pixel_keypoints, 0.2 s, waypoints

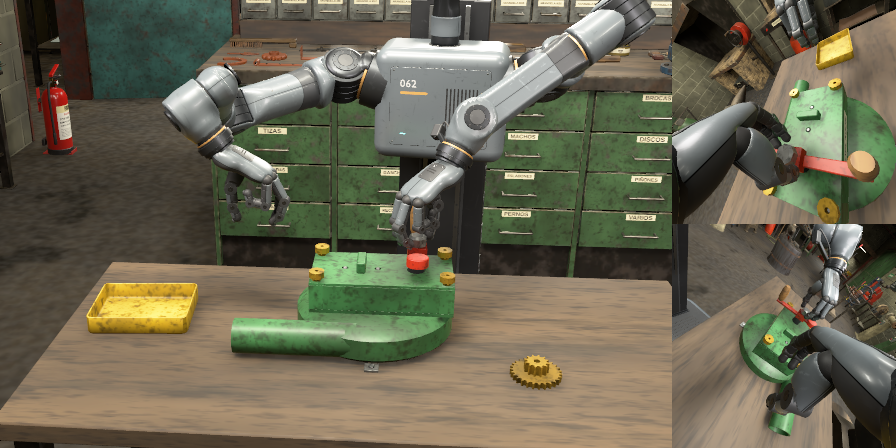R -142 -16 1508, 0 93 37, 100 3 -7, 50, tips 17 13 123, 27 80 125, 6 80 124, -13 40 67. L 142 19 1485, 1 92 39, 83 -22 52, 36, tips 17 -21 123, 26 -73 125, 6 -73 125, -13 -40 66. Base. Camera 763, 0 -93 -38

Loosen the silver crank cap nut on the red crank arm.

R417388500398484500440486500t500500500i500500500m500500500r500499500 L581418499595512495563519503t501499500i500500500m500500499r500500500 B500500500
